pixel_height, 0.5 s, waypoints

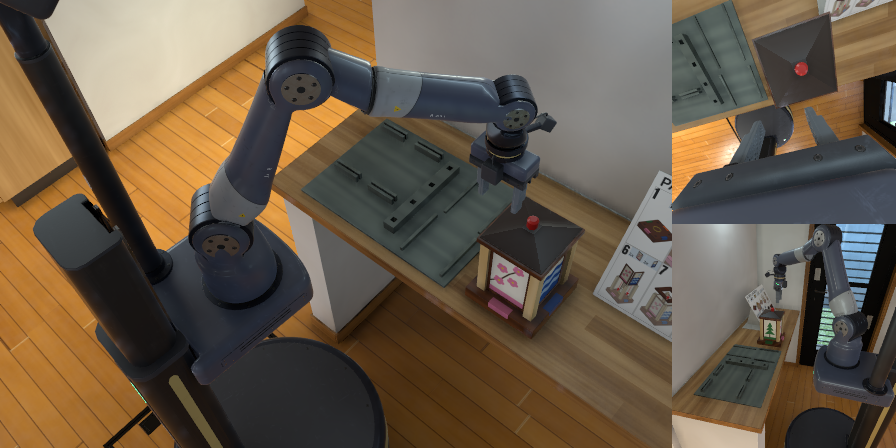R 194 969 819, 0 100 0, 72 0 -69, 60. Base. Camera 1298, -8 78 63, 99 11 0

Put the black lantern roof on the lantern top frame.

done
